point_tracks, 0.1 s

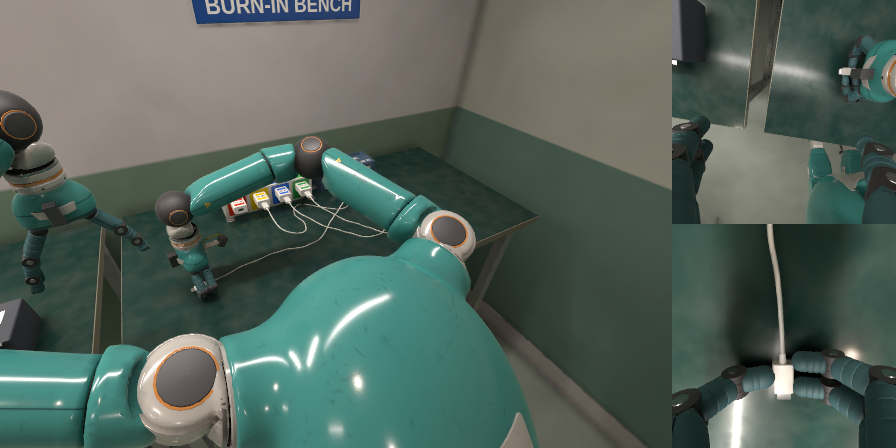R -325 156 768, -3 79 61, 65 48 -60, 13, tips 0 -16 129, 12 14 130, -12 14 130. L -404 62 520, -1 79 61, 81 -35 47, 126, tips 0 75 145, 12 -74 147, -12 -74 147. Base. Camera 600, 2 -79 -62
0: (189.6, 250.3, 0.695)
1: (199.6, 282.7, 0.777)
2: (204.8, 290.7, 0.758)
3: (0.000, -0.016, 0.129)
4: (0.012, 0.014, 0.130)
5: (-0.012, 0.014, 0.130)
10: (51.9, 199.6, 0.446)
11: (139.6, 243.5, 0.554)
12: (35.4, 279.3, 0.485)
13: (0.000, 0.075, 0.145)
14: (0.012, -0.074, 0.147)
15: (-0.012, -0.074, 0.147)
base: (0.000, 0.000, 0.000)

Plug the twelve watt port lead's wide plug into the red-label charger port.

0: (189.6, 250.4, 0.695)
1: (200.6, 284.3, 0.774)
2: (203.8, 289.2, 0.762)
3: (0.000, -0.004, 0.122)
4: (0.012, 0.004, 0.125)
5: (-0.012, 0.004, 0.125)
10: (51.9, 199.6, 0.446)
11: (139.6, 243.5, 0.554)
12: (35.4, 279.2, 0.485)
